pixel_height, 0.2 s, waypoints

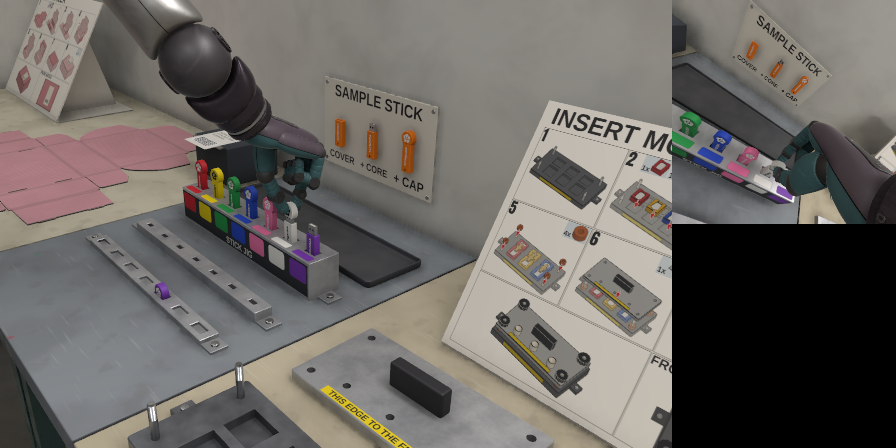R -57 339 795, 4 100 3, 81 -5 59, 0, tips 16 37 124, 16 56 125, 7 45 63, -10 43 56, -22 42 51. Base. Camera 447, 0 42 91, 100 -1 0

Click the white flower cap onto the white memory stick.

R289204106500500500501t502514495i502486495m500500500r500500500l500500500 B500500500
